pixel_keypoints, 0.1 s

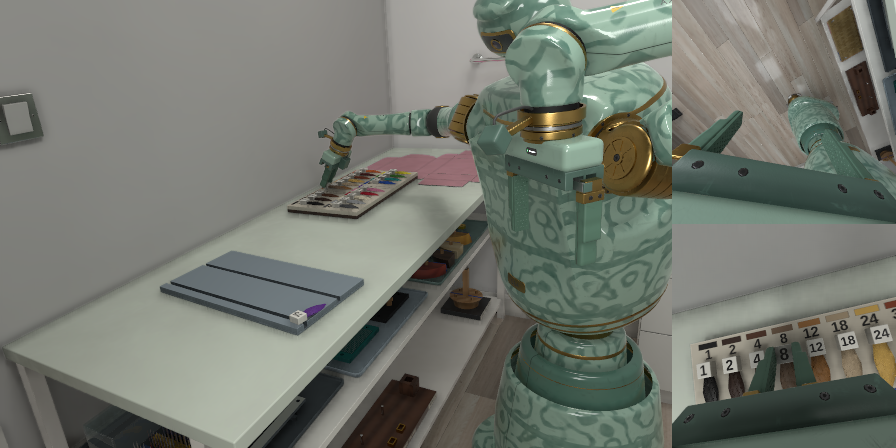R -32 -139 1696, -33 78 53, 51 -33 79, 22. L 254 14 609, 13 93 34, -26 -30 92, 110. Base. Camera 490, -10 -94 -33

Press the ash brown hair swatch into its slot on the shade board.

R501393502488440507491438496 L712367500 B500500500
